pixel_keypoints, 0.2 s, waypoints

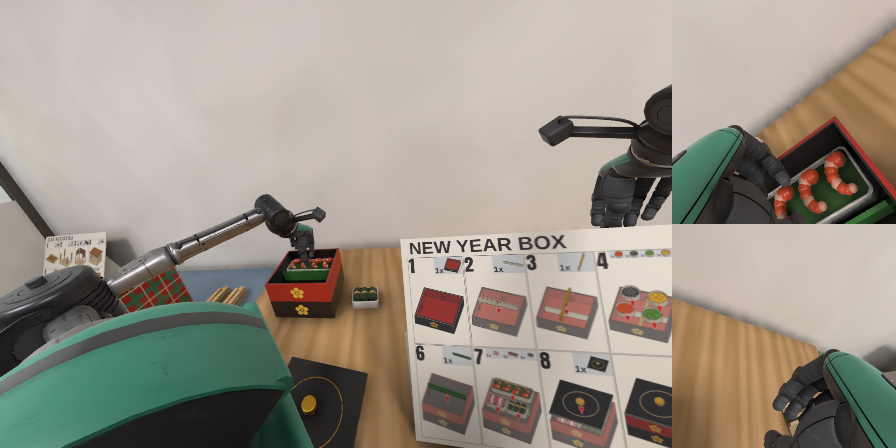R 431 0 359, 21 87 44, 60 -47 64, 18, tips 15 30 124, 20 63 125, 3 63 126, -13 63 122, -28 66 110. L -80 100 666, 15 90 40, -18 43 -89, 16, tips 15 -24 124, 16 -67 124, 6 -43 66, -9 -40 60, -21 -40 54. Base. Head 57 17. Camera 449, -16 -91 -39

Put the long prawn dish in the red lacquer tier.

R794385498768506503765492494t500500500i500500500r500500500l500500500 L463492496470554490474541502t500500500i500500500m500500503r500500502l500500502 B500500500 E500500
